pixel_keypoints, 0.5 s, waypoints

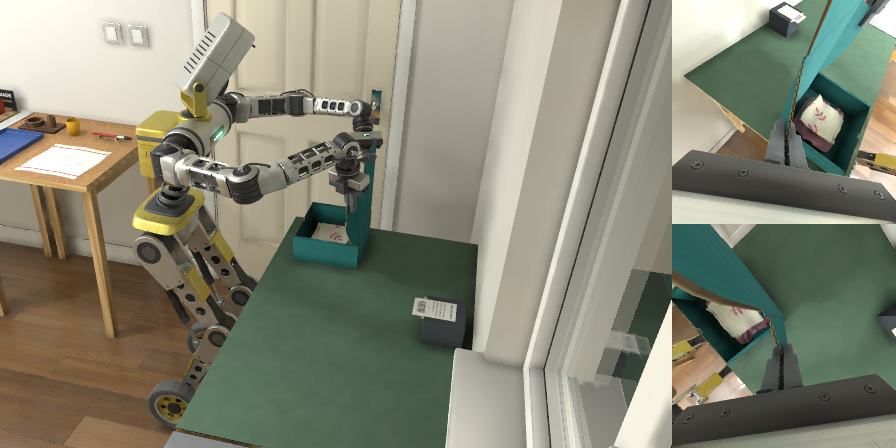R 45 -49 1829, 8 76 64, 79 34 -51, 3. L 110 -188 2104, 13 96 -23, -97 7 -22, 3. Base. Camera 1124, 5 -86 -51

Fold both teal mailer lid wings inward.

R506419507507467508514474502 L517366494523417495532414499 B500500500
